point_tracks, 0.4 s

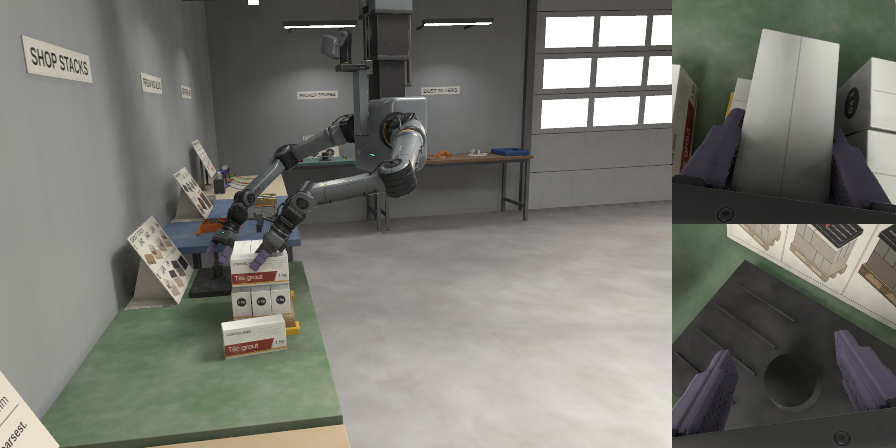R -492 141 2090, -38 86 -34, -79 -11 61, 80. L -257 123 1631, -62 78 9, -14 -22 97, 62. Base. Camera 688, -4 -97 -22
0: (227.1, 232.1, 2.131)
1: (221.9, 259.6, 2.060)
2: (206.0, 255.9, 2.121)
10: (276.8, 232.4, 1.620)
11: (254.0, 258.2, 1.670)
12: (253.7, 265.8, 1.591)
base: (0.000, 0.000, 0.000)

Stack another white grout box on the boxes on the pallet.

0: (226.9, 232.0, 2.130)
1: (221.7, 259.5, 2.059)
2: (205.8, 255.8, 2.120)
10: (276.7, 234.4, 1.624)
11: (253.9, 259.5, 1.681)
12: (253.5, 268.5, 1.587)
